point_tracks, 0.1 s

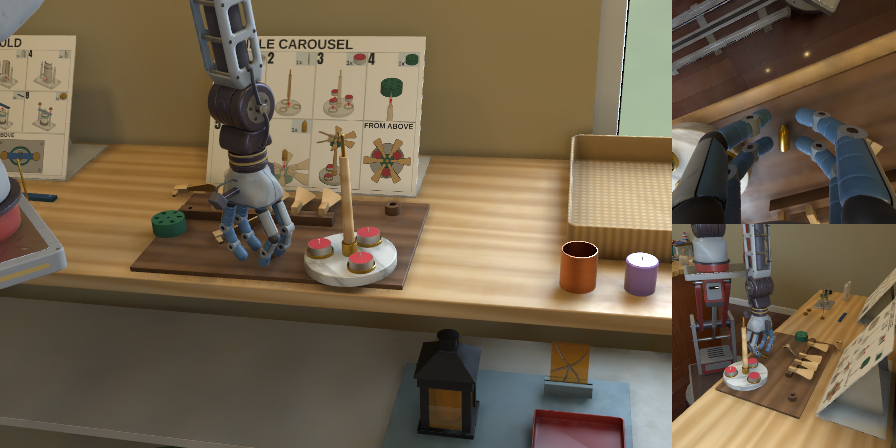R -124 42 1463, 7 89 45, -83 -20 52, 26, tips 18 -21 146, 18 21 146, -18 22 146, -18 -21 147. Base. Camera 731, -7 -89 -45
0: (250.1, 181.9, 1.409)
1: (269.8, 252.2, 1.451)
2: (247.3, 246.1, 1.475)
3: (0.018, -0.021, 0.146)
4: (0.018, 0.021, 0.146)
5: (-0.018, 0.022, 0.146)
6: (-0.018, -0.021, 0.147)
base: (0.000, 0.000, 0.000)

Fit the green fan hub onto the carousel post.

0: (250.9, 188.9, 1.414)
1: (270.5, 258.7, 1.457)
2: (248.0, 252.5, 1.481)
3: (0.018, -0.022, 0.147)
4: (0.018, 0.020, 0.146)
5: (-0.018, 0.022, 0.147)
6: (-0.018, -0.020, 0.147)
